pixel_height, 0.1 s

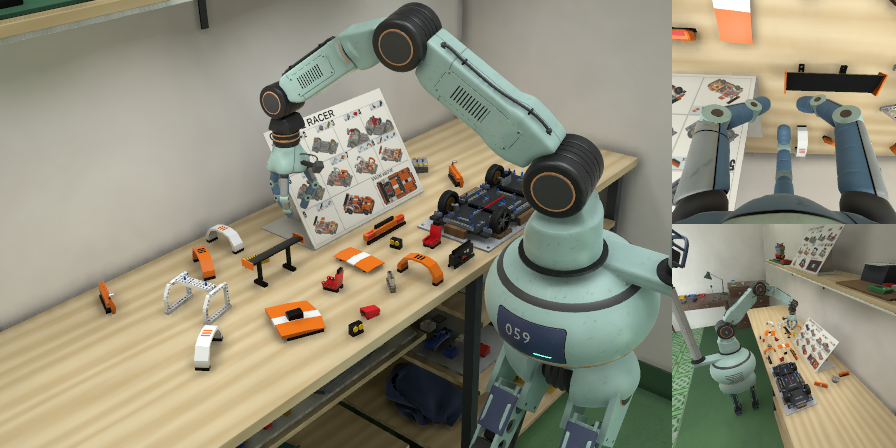R -137 783 1644, 1 100 0, -95 1 -32, 36, tips 0 -26 146, 22 12 147, -23 13 146. Base. Camera 928, -2 45 89, 100 5 0

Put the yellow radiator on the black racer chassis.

R283209133500459500499t500500500i500501500m500500500 B500500500
